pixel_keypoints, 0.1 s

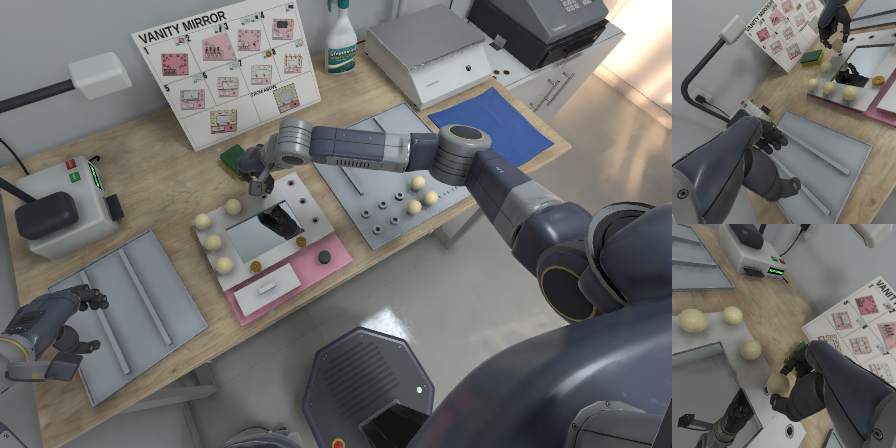R -187 -94 763, -3 44 90, -88 -43 18, 17, tips 15 24 124, 16 68 125, 6 45 63, -10 43 56, -22 42 51. L -414 172 534, -3 44 90, 17 89 -42, 52, tips 15 -14 124, 20 -79 125, 4 -81 126, -13 -81 122, -28 -82 109. Base. Camera 1611, 3 -44 -90

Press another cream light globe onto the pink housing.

R414395502428444504420439500t502521494i502479493m500500500r500500500l501499501 L203628500257677502264618498t500500500i500500500m500500500r500500500l500500500 B500500500
